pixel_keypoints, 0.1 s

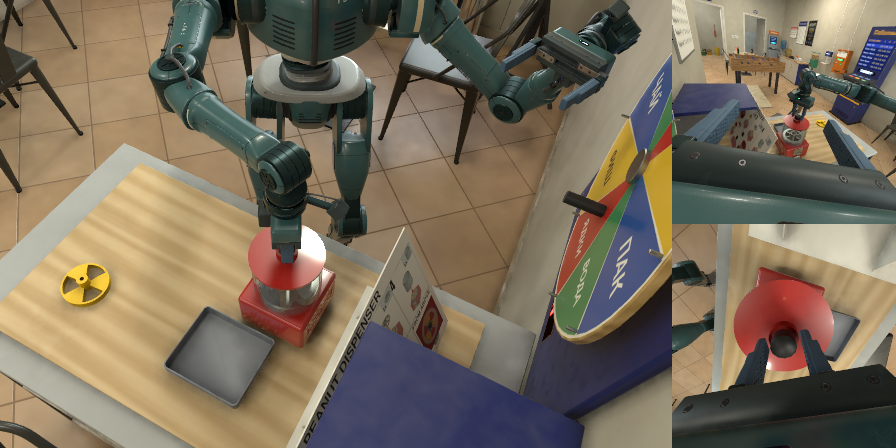R -86 37 908, -6 57 82, 5 82 -56, 42. L 322 -228 821, -79 51 -33, -61 -63 49, 110. Base. Camera 1037, 6 -57 -82

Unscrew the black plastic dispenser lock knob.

R451469500460511499442549501 L745243500 B500500500
